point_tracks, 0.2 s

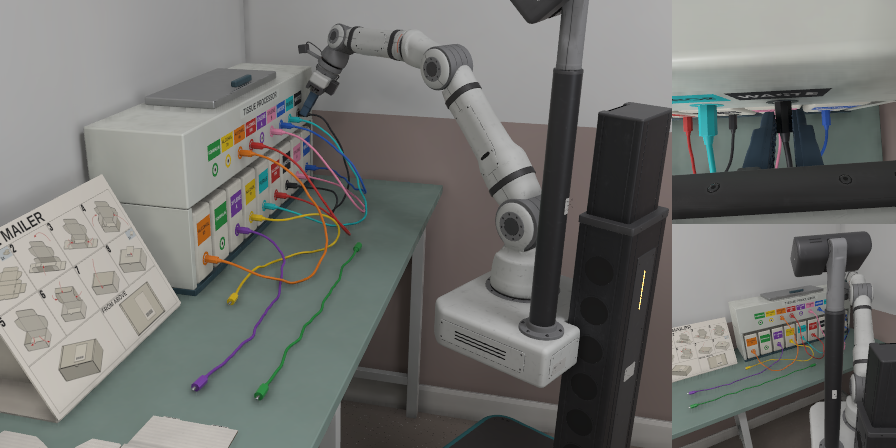R -83 -313 2156, -47 78 42, 24 -34 91, 14. Base. Camera 713, 0 -94 -35
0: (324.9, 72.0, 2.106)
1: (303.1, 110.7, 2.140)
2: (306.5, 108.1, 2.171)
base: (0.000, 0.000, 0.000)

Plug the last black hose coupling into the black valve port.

0: (325.5, 71.9, 2.107)
1: (304.4, 110.2, 2.147)
2: (306.4, 108.7, 2.165)
